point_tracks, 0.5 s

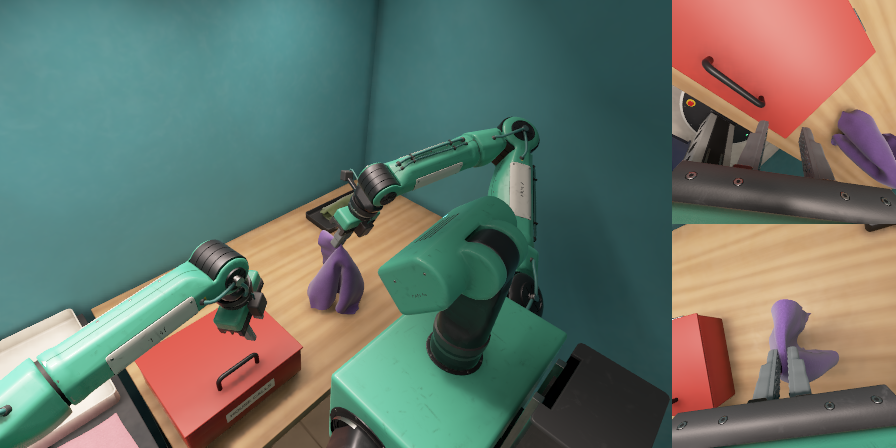R 6 43 982, -41 61 68, 71 -25 66, 10. L -165 202 788, 11 64 76, 20 -76 61, 36. Base. Camera 841, 3 -79 -61
0: (359.2, 209.6, 0.901)
1: (333.3, 241.7, 0.973)
2: (341.7, 238.4, 0.992)
10: (234.9, 293.7, 0.696)
11: (257.4, 311.1, 0.805)
12: (248.2, 336.8, 0.771)
base: (0.000, 0.000, 0.000)

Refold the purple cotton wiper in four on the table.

0: (357.4, 212.3, 0.945)
1: (333.1, 242.6, 1.018)
2: (340.4, 239.7, 1.035)
10: (255.8, 283.1, 0.725)
11: (275.6, 303.3, 0.831)
12: (260.3, 325.2, 0.800)
